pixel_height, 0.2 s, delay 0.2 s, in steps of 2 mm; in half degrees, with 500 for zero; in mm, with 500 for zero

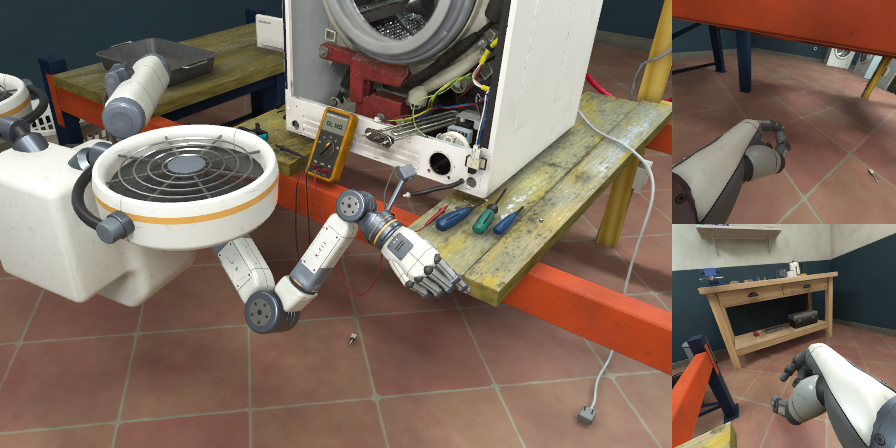R 215 622 817, 78 63 -7, 12 -25 -96, 13, tips 15 27 124, 16 66 125, 6 43 73, -10 40 65, -21 39 59. L -364 982 1414, 71 69 -8, -20 8 -98, 0, tips 33 -78 94, 28 -110 122, 6 -40 64, -10 -38 59, -22 -38 55. Camera 1238, 1 53 85, 100 -1 0

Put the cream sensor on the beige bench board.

R441330262494506505506t500496501i500504500m500500501r500500500l500500501 L202253128t500500501i500500500m500500500r500501500l500500500
